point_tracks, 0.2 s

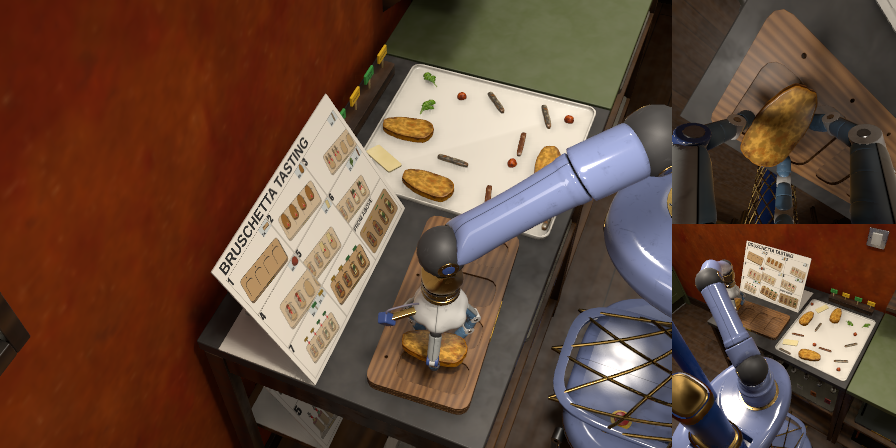R 171 195 1413, 7 62 78, 23 -77 59, 63, tips 0 -45 145, 32 19 144, -32 18 144. Base. Camera 1309, -7 -62 -78
0: (439.1, 300.1, 1.320)
1: (433.4, 360.9, 1.389)
2: (441.0, 318.5, 1.438)
3: (0.000, -0.045, 0.145)
4: (0.032, 0.019, 0.144)
5: (-0.032, 0.018, 0.144)
base: (0.000, 0.000, 0.000)

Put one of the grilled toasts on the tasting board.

0: (437.7, 307.3, 1.311)
1: (431.6, 364.5, 1.384)
2: (439.6, 330.0, 1.424)
3: (0.000, -0.033, 0.144)
4: (0.031, 0.011, 0.143)
5: (-0.031, 0.011, 0.143)
